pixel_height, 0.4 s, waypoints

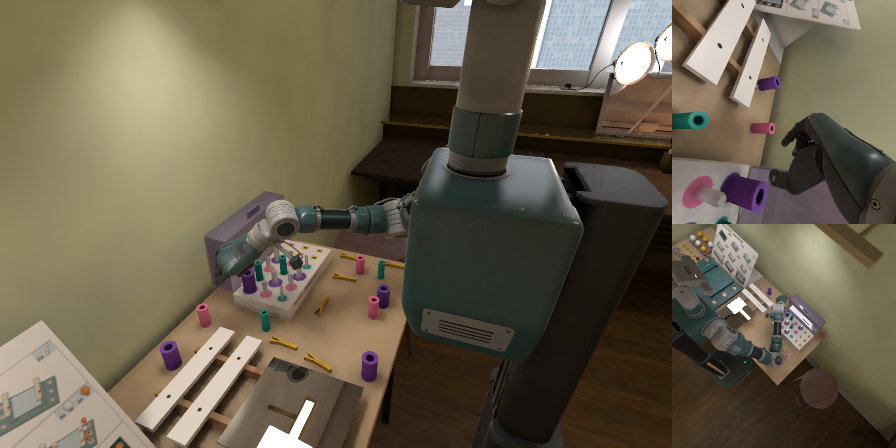R -273 568 723, -41 82 40, -71 -2 -71, 25, tips 15 19 124, 15 75 126, 6 43 74, -10 39 64, -22 40 59. Base. Camera 687, 0 49 87, 100 1 0

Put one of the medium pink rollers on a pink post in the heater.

R200301077485514483499t500500500i500499500m500501500r500501502l501499500 B500500500
